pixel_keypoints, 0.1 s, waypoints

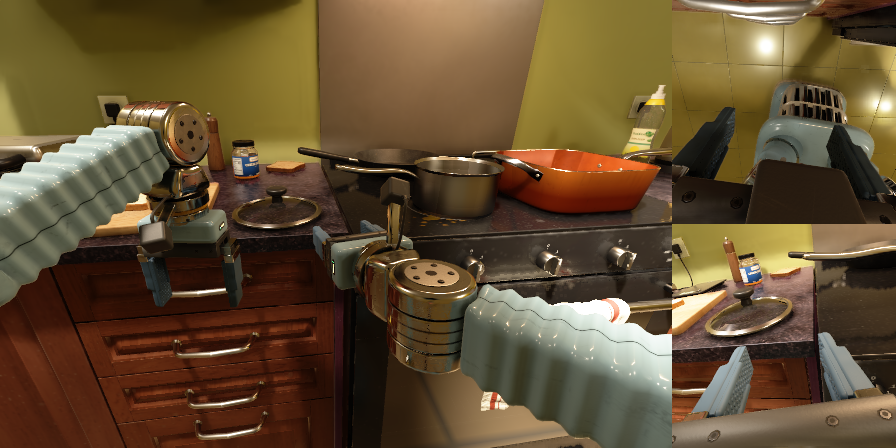R 10 15 461, -31 -27 91, 95 -12 28, 66. L -197 101 436, 0 92 39, 100 1 -1, 94. Camera 1141, 0 -92 -39

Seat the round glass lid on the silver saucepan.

R514513557457490536508479545 L347487501
